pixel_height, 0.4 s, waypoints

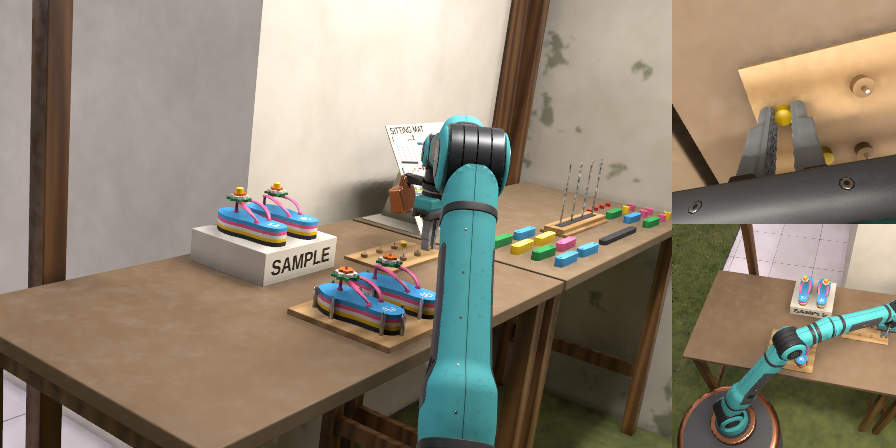R 279 503 1882, 0 100 0, -61 0 -79, 14. Camera 526, 3 25 97, 99 -11 0

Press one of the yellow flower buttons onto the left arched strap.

R426236046501501500486
